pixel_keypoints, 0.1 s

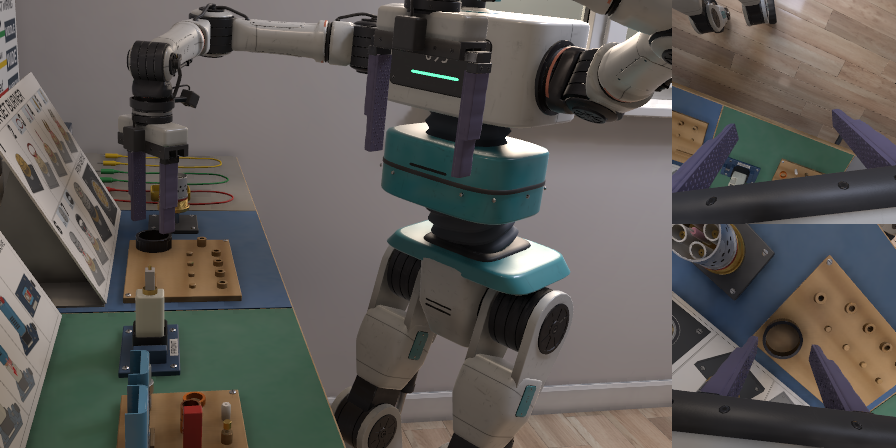R -306 -8 1250, -7 95 32, 74 27 -62, 70. L 96 -85 902, -8 95 32, 68 28 -67, 128. Base. Camera 1323, 8 -95 -32

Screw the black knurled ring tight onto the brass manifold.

R317390502302485502333506502 L590242500
